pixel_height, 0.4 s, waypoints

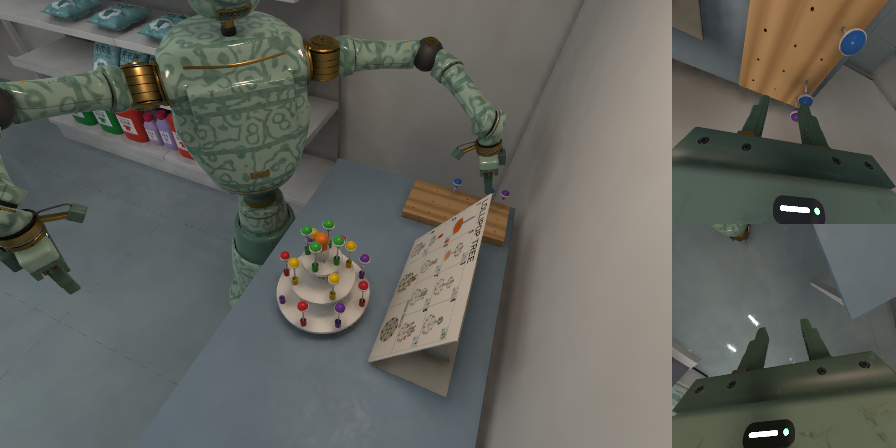R -503 588 388, 2 100 1, 69 -1 -72, 45. L 464 742 829, 27 96 -10, 23 3 97, 41. Base. Camera 892, 1 74 67, 100 -1 0

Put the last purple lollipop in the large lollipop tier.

R065277304 L505181138501492501500 B500500500
